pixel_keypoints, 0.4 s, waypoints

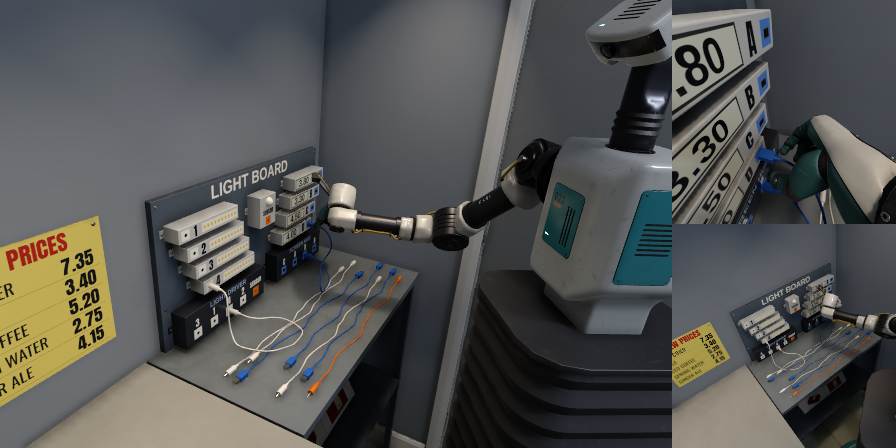R -59 3 1435, -58 62 53, 44 -31 84, 15, tips 15 27 124, 15 68 125, 6 44 73, -10 40 66, -22 39 58. Base. Camera 701, 6 -92 -38

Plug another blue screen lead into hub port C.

R512457485489494488493491482t500500500i500498500m500500501r500500500l501500501 B500500500
